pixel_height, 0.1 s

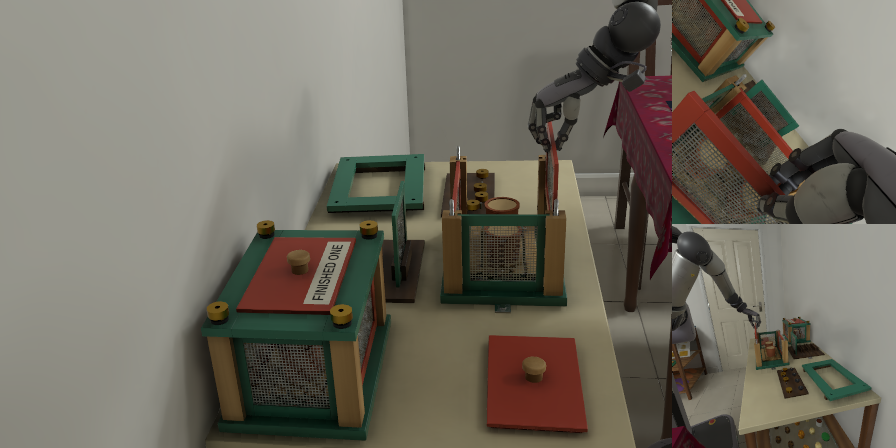R 295 446 1132, -6 100 2, -98 -6 20, 2, tips 12 31 105, 20 46 106, 5 46 105, -9 36 48. Base. Camera 661, -4 44 90, 100 9 0

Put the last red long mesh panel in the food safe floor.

R551166175500500500498t501508498i499495498m499496498r500500500 B500500500
